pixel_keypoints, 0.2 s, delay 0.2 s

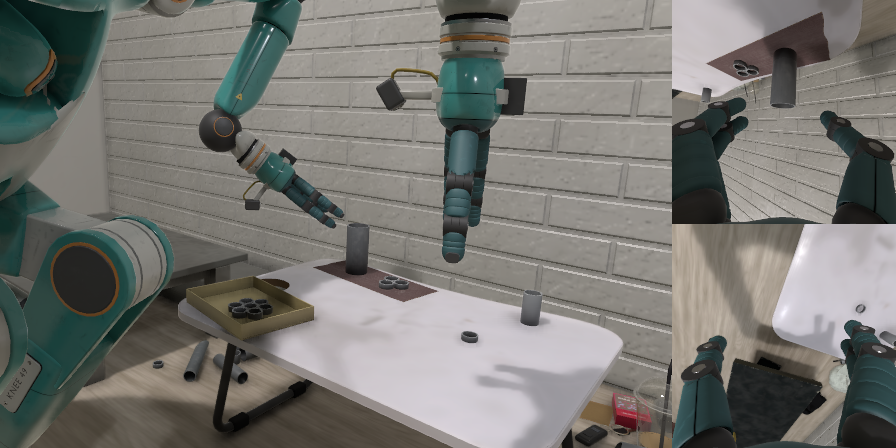R 113 1 485, -3 98 21, 27 -20 94, 126, tips 0 -75 146, 12 74 147, -12 74 147. L -17 -24 958, 77 58 28, -19 -21 96, 82, tips 0 50 146, 12 -49 146, -12 -49 146. Camera 560, 3 -98 -21

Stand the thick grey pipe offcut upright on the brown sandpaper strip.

R632302500 L427389487476444491485457484t500501500i500500500m500500500
